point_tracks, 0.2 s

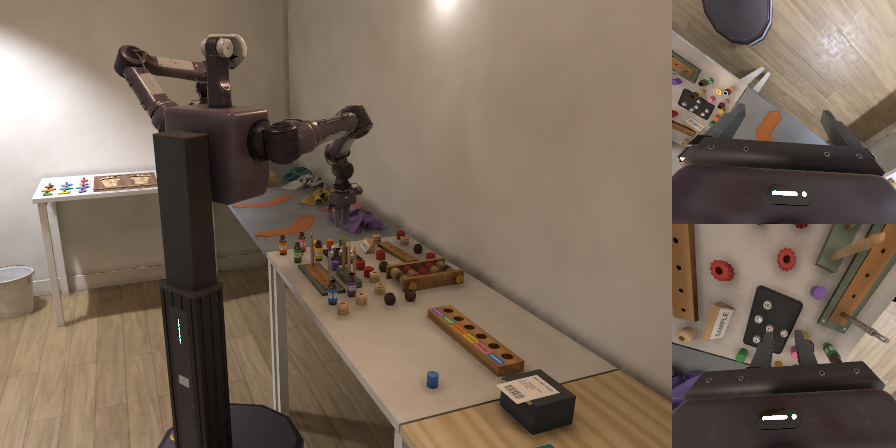R 24 -3 2194, -1 96 29, -67 21 -71, 30. L -491 -318 2239, 0 96 30, -82 -17 55, 110. Base. Camera 809, 0 -95 -30
0: (341.4, 191.6, 2.159)
1: (345.5, 220.8, 2.212)
2: (336.8, 223.5, 2.176)
10: (207.2, 110.4, 2.203)
11: (197.8, 140.1, 2.274)
12: (221.2, 143.1, 2.203)
base: (0.000, 0.000, 0.000)

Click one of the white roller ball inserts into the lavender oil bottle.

0: (346.5, 204.2, 2.179)
1: (351.8, 233.0, 2.227)
2: (341.0, 235.2, 2.202)
10: (207.5, 110.3, 2.203)
11: (198.1, 140.0, 2.274)
12: (221.4, 143.0, 2.203)
